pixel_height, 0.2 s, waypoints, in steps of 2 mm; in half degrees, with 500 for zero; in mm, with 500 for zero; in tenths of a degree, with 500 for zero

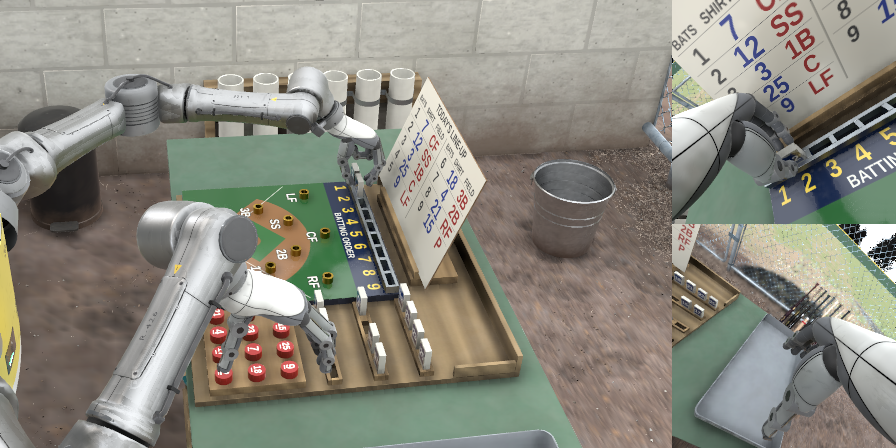R -37 849 924, 0 100 0, 98 0 18, 104, tips 9 -10 133, 25 112 135, 7 113 135, -11 113 131. L 105 1112 1765, 4 100 -3, -98 3 -18, 22, tips 15 -31 135, 25 -70 135, 7 -69 135, -11 -44 70. Base. Camera 2039, 3 57 82, 100 -5 0

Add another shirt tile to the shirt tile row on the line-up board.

R272354595500500500500 L360168478500500500499t500500500i500500501m500500500r500501502 B500500500
